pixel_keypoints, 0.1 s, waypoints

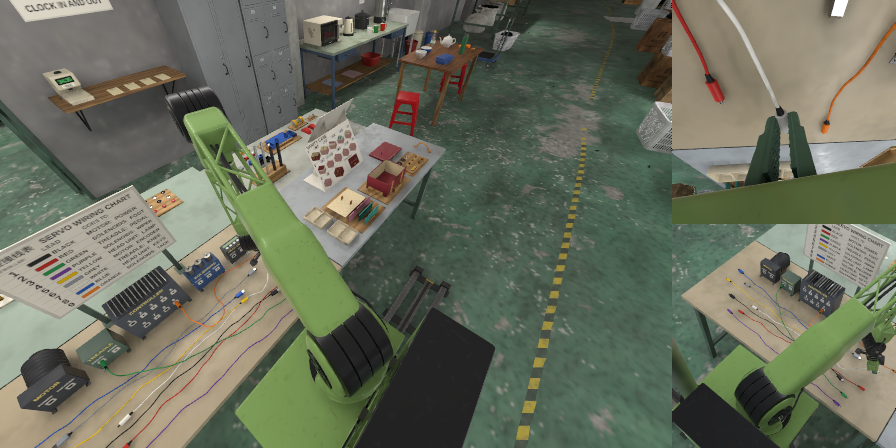R -289 148 1201, 12 37 92, -94 -26 23, 12. Base. Camera 1062, 0 -66 -75

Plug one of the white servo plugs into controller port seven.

R418534473429544480425544475 B500500500
